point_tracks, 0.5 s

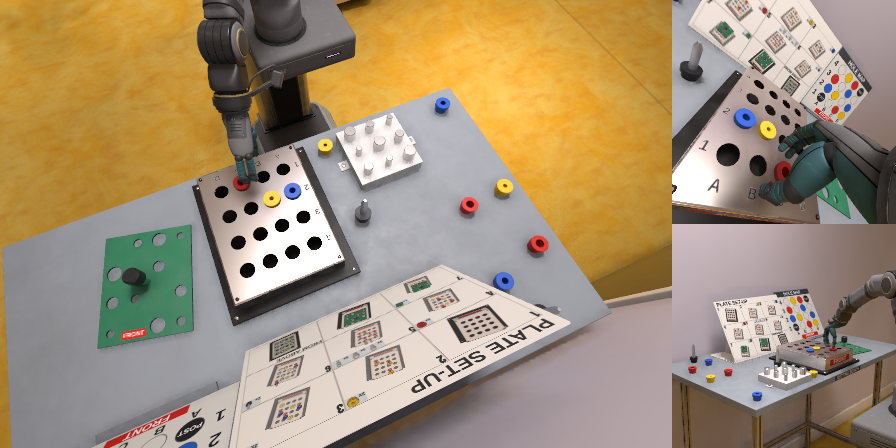R -164 -118 662, 2 38 93, 0 93 -38, 45, tips 13 10 105, 18 68 105, 3 68 105. Base. Camera 660, -1 -37 -93
0: (235.1, 124.4, 0.551)
1: (254.3, 149.7, 0.674)
2: (251.3, 177.9, 0.650)
3: (0.013, 0.010, 0.105)
4: (0.018, 0.068, 0.105)
5: (0.003, 0.068, 0.105)
base: (0.000, 0.000, 0.000)

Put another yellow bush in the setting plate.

0: (307.4, 89.8, 0.593)
1: (307.7, 120.3, 0.716)
2: (317.2, 144.2, 0.693)
